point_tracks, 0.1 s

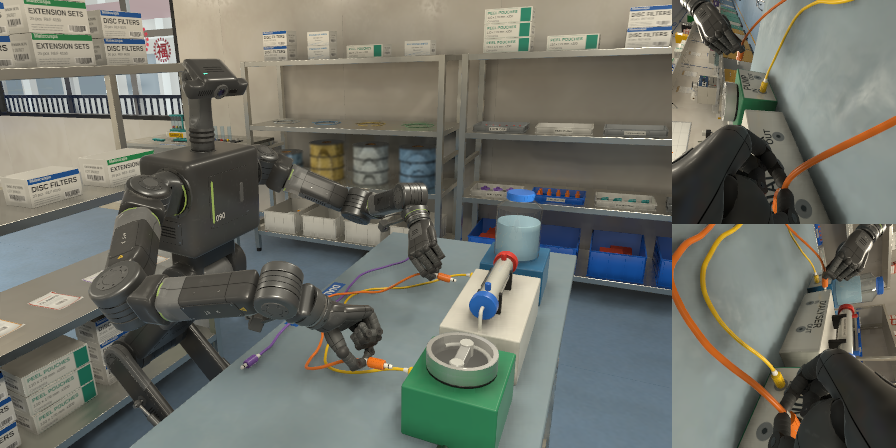R 58 242 878, 54 84 -2, 48 -29 83, 0, tips 18 37 107, 19 52 108, 7 45 63, -10 43 57, -22 42 52. L 242 128 1215, 56 83 0, 43 -29 86, 0, tips 18 -37 107, 19 -53 108, 7 -44 64, -10 -43 57, -22 -41 51. Base. Camera 590, -3 -95 -31
0: (330.5, 305.0, 0.880)
1: (366.1, 366.8, 0.870)
2: (371.0, 360.8, 0.886)
3: (0.018, 0.037, 0.107)
4: (0.019, 0.052, 0.108)
5: (0.007, 0.045, 0.063)
6: (-0.010, 0.043, 0.057)
7: (-0.022, 0.042, 0.052)
10: (408.5, 235.1, 1.215)
11: (437.8, 275.4, 1.223)
12: (435.6, 278.6, 1.206)
13: (0.018, -0.037, 0.107)
14: (0.019, -0.053, 0.108)
15: (0.007, -0.044, 0.064)
16: (-0.010, -0.043, 0.057)
17: (-0.022, -0.041, 0.051)
base: (0.000, 0.000, 0.000)

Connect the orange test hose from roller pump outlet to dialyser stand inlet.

0: (337.0, 320.7, 0.890)
1: (370.7, 382.6, 0.881)
2: (375.5, 376.4, 0.898)
3: (0.018, 0.043, 0.104)
4: (0.020, 0.047, 0.105)
5: (0.007, 0.044, 0.063)
7: (-0.021, 0.041, 0.051)
10: (406.6, 250.3, 1.226)
11: (439.7, 288.0, 1.226)
12: (437.3, 291.3, 1.209)
13: (0.018, -0.042, 0.104)
14: (0.020, -0.048, 0.105)
15: (0.007, -0.045, 0.063)
16: (-0.011, -0.042, 0.056)
17: (-0.021, -0.041, 0.051)
